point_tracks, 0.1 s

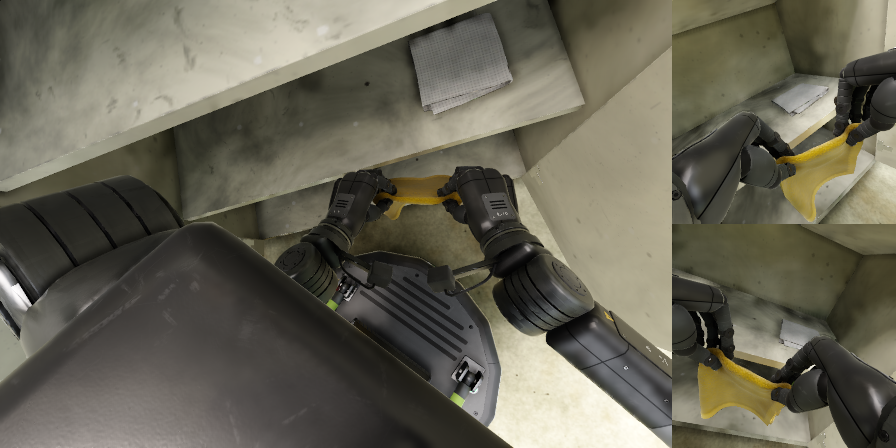R 189 -52 508, -7 -15 99, -7 -99 -15, 3, tips 15 32 126, 24 48 125, 4 52 125, -13 47 122, -28 49 110. L 94 -54 538, 62 -13 78, -3 98 18, 4, tips 14 -34 125, 21 -52 126, 4 -53 126, -12 -48 120, -28 -49 109. Camera 1002, -29 -11 -95
0: (487.4, 196.5, 0.390)
1: (447.2, 198.9, 0.510)
2: (447.0, 185.2, 0.507)
3: (0.015, 0.032, 0.126)
4: (0.024, 0.048, 0.125)
5: (0.004, 0.052, 0.125)
6: (-0.013, 0.047, 0.122)
7: (-0.028, 0.049, 0.110)
10: (348.3, 196.6, 0.445)
11: (387.0, 199.3, 0.541)
12: (387.9, 186.1, 0.536)
13: (0.014, -0.034, 0.125)
14: (0.021, -0.052, 0.126)
15: (0.004, -0.053, 0.126)
16: (-0.012, -0.048, 0.120)
17: (-0.028, -0.049, 0.109)

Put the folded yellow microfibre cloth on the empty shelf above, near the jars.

0: (487.6, 196.5, 0.390)
1: (447.5, 198.0, 0.510)
2: (447.3, 186.2, 0.507)
3: (0.018, 0.069, 0.111)
4: (0.019, 0.036, 0.119)
5: (0.005, 0.045, 0.121)
10: (348.2, 196.5, 0.445)
11: (386.9, 198.3, 0.541)
12: (387.6, 187.1, 0.537)
13: (0.018, -0.067, 0.111)
14: (0.019, -0.034, 0.118)
15: (0.005, -0.042, 0.121)
16: (-0.012, -0.047, 0.120)
